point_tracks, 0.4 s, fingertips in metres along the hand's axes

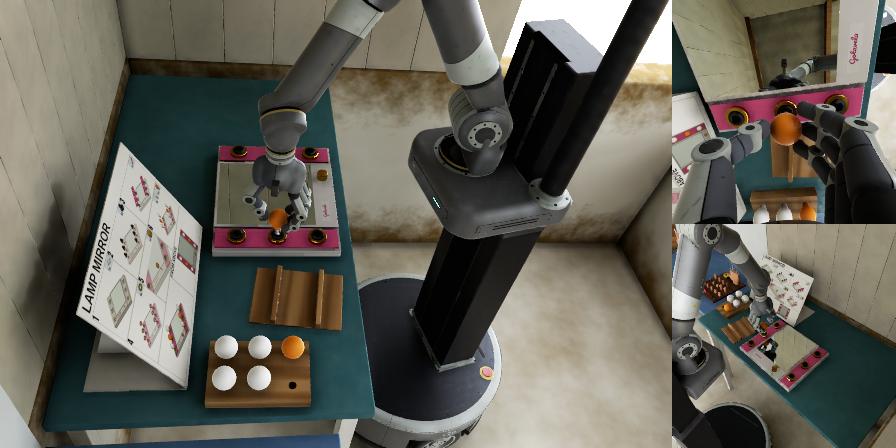R -133 -21 1329, -11 67 73, 99 14 2, 40, tips 0 -30 176, 30 24 177, 0 33 179, -30 25 177. Base. Camera 1923, 11 -67 -73
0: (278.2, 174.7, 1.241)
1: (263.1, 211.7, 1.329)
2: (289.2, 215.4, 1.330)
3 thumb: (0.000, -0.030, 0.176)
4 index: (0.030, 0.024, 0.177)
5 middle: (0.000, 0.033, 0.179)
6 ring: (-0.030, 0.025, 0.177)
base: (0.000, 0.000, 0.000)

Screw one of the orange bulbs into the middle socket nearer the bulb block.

0: (278.3, 178.3, 1.250)
1: (266.4, 215.2, 1.337)
2: (285.9, 218.0, 1.338)
3 thumb: (0.000, -0.026, 0.175)
4 index: (0.030, 0.025, 0.177)
5 middle: (0.000, 0.025, 0.177)
base: (0.000, 0.000, 0.001)
